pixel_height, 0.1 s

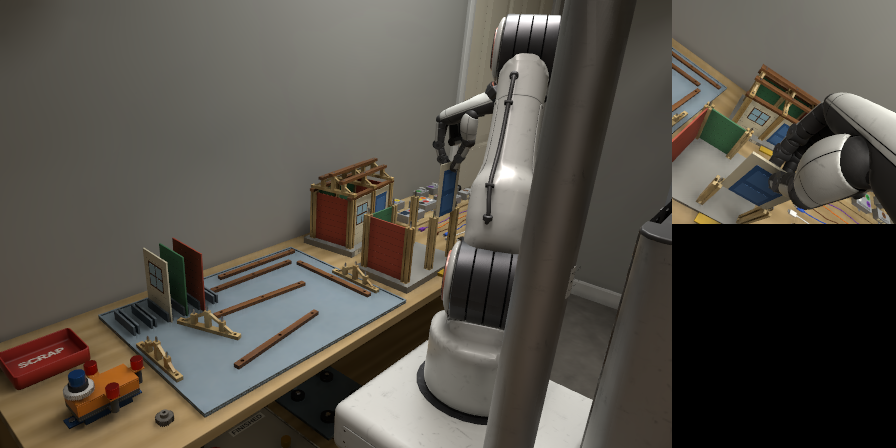R 308 317 1272, -4 100 2, -75 -4 66, 0, tips 21 57 177, 34 76 178, 10 76 178, -14 60 80, -31 59 72. Base. Camera 616, 1 36 93, 100 -4 0

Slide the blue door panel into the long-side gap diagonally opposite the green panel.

R450163298t503527489i497487495m498486493r500500500l501500500
